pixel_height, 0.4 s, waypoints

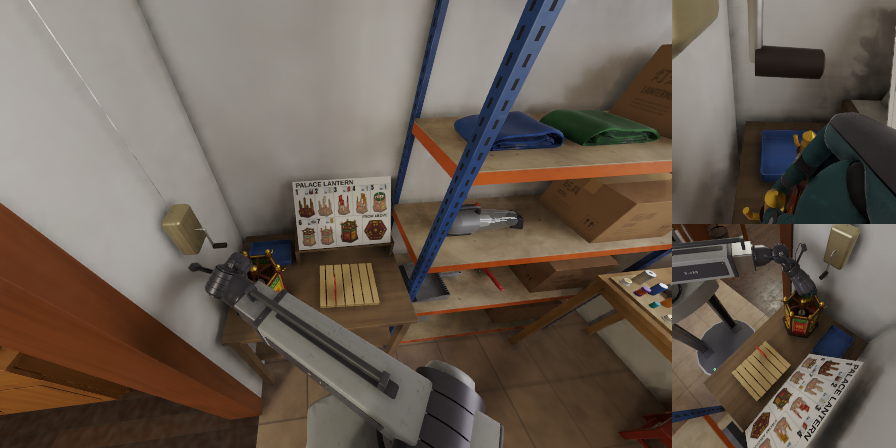R -372 668 448, -51 85 14, 27 0 96, 0, tips 14 35 121, 17 58 121, 6 33 79, -8 29 72, -16 30 62. Base. Camera 880, 0 70 72, 100 0 0

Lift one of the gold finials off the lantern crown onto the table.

R228268221500500500500t507528486i505474489m501498494r500499494l500499496 B500500500
